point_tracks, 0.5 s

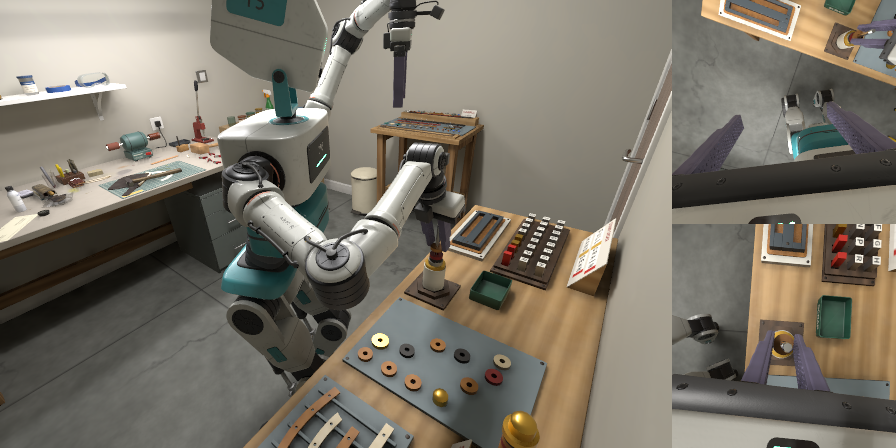R 251 46 835, 30 66 69, 73 30 -61, 29. L 174 -344 930, 5 87 49, -22 49 -85, 128. Base. Camera 604, -5 -87 -49
0: (431.9, 208.0, 0.753)
1: (428.3, 238.4, 0.850)
2: (446.5, 245.1, 0.820)
10: (400.3, 47.7, 0.872)
11: (396.9, 102.0, 0.867)
12: (400.0, 92.6, 0.993)
base: (0.000, 0.000, 0.000)

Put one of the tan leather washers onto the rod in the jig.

0: (431.3, 213.8, 0.760)
1: (425.6, 242.4, 0.861)
2: (448.4, 251.0, 0.823)
10: (400.3, 47.7, 0.872)
11: (396.8, 102.0, 0.867)
12: (400.0, 92.6, 0.993)
